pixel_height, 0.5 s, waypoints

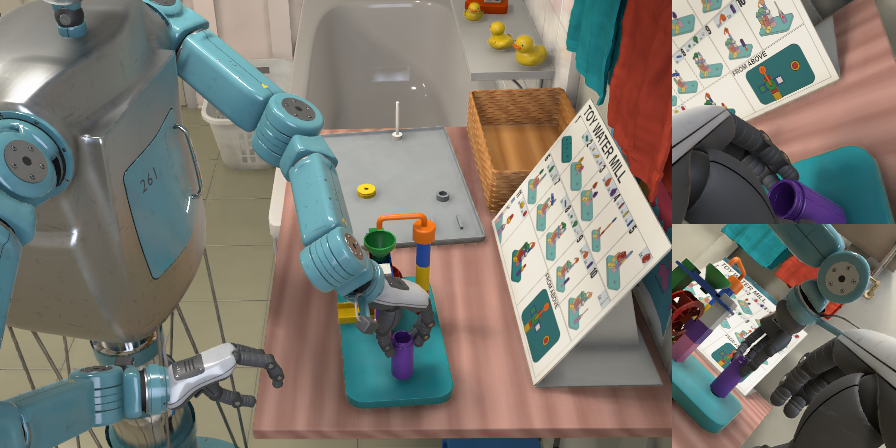R -138 831 756, 64 74 19, 71 -67 21, 36, tips 15 21 125, 21 72 125, 5 73 126. L 69 843 848, 0 100 0, -87 0 -50, 31, tips 15 -23 124, 21 -70 125, 4 -70 125. Base. Camera 930, -2 59 81, 100 4 0

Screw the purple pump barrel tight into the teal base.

R259387098500500500499t500500500i500501500m500500500 L403343084499574500481t501487498i499508499m500504499 B500500500
